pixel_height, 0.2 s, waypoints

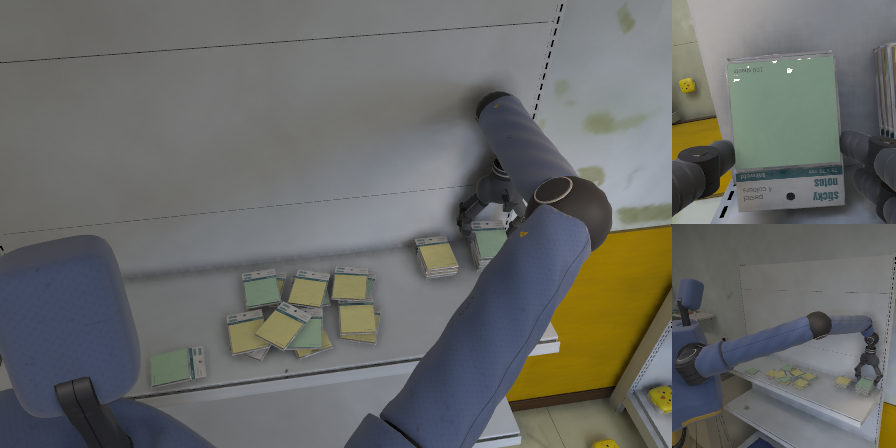R 379 1009 1077, 0 100 0, -100 0 8, 82, tips 0 -47 177, 15 49 178, -15 66 178. Base. Camera 1082, 0 67 74, 100 1 0

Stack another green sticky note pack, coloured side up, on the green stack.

R490233064500500500497t500502500i500498500m500500500 B500500500
